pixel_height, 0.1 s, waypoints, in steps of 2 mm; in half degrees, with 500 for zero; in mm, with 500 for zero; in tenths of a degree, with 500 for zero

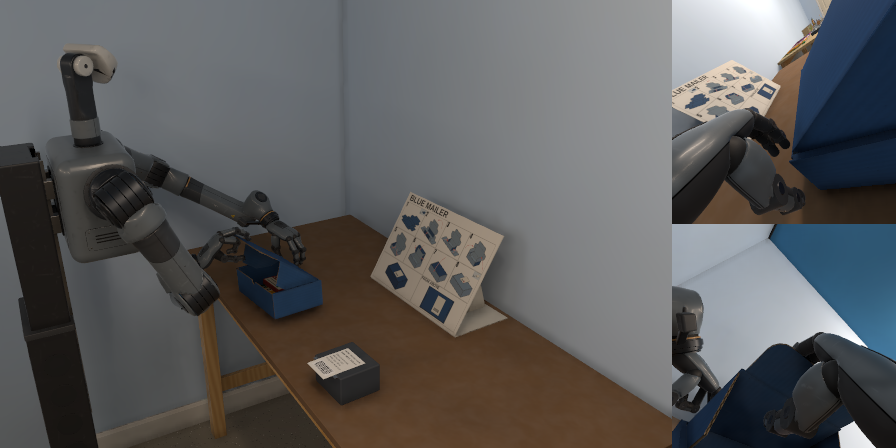R -292 790 1768, 89 28 36, 27 -96 8, 52, tips 16 13 124, 27 84 125, 6 80 125, -13 42 69. L -168 902 1900, 18 96 -21, -80 26 54, 55, tips 16 -11 124, 27 -82 125, 6 -83 125, -13 -40 67. Base. Camera 1759, -1 38 93, 100 2 0

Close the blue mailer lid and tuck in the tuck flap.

R242246484500500500499t500500500i500501500m500500500r500500500 L288260429500500500499t500500500i500500500m500500500r500500499 B500500500
